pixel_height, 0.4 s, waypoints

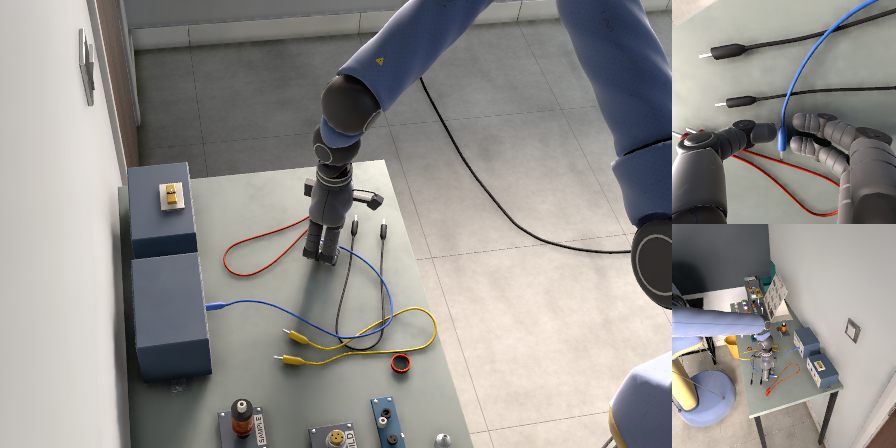R 65 1239 964, 1 100 -1, -30 0 -95, 16, tips 0 -20 157, 15 19 159, -15 19 159. Base. Camera 1248, 5 77 63, 100 -6 0

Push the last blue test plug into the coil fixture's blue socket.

R328246000500500500504t500499501i500501501m500502501 B500500500
